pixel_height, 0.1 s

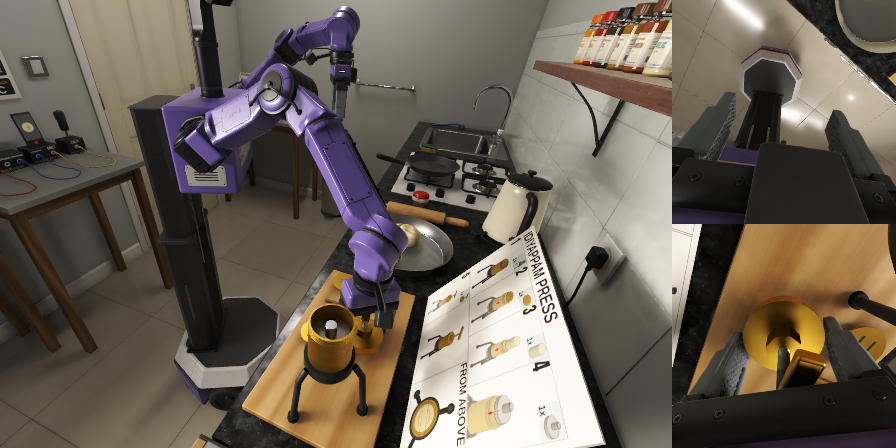R 84 483 396, 0 100 0, -96 0 -28, 76. L 18 186 962, 0 100 0, 10 0 -99, 94. Camera 542, 3 52 85, 100 -6 0

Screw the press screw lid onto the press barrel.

R366306125500504500489 L337108356500500500500
